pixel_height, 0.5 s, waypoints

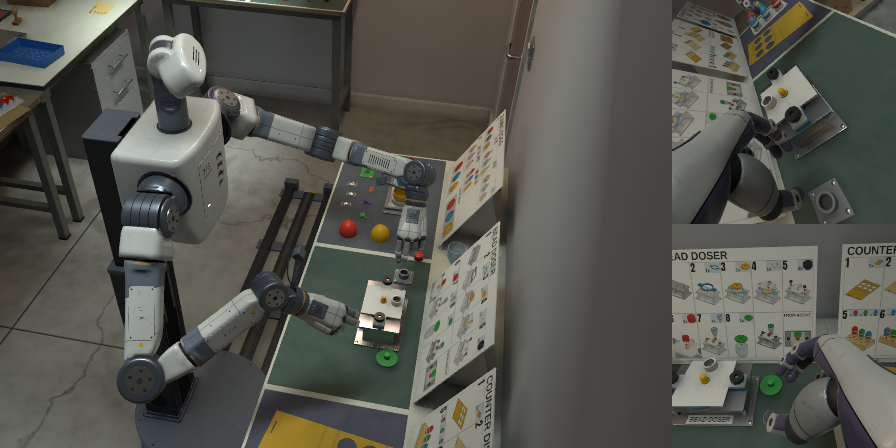R 32 1218 1115, 32 79 53, 88 -3 -47, 41, tips 15 19 124, 24 75 126, 6 75 125, -10 41 65, -21 39 60. L 205 1282 1406, 0 100 0, 21 0 98, 42, tips 15 -19 124, 24 -75 126, 6 -75 125, -10 -40 66, -21 -39 60. Base. Camera 1405, 1 64 77, 100 -2 0

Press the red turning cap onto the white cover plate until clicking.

R321316212529510487499t500500500i500500500m500500500r500500500l500500500 L413243097500443500501t500501500i500500500m500500500r500500500l500500500 B500500500
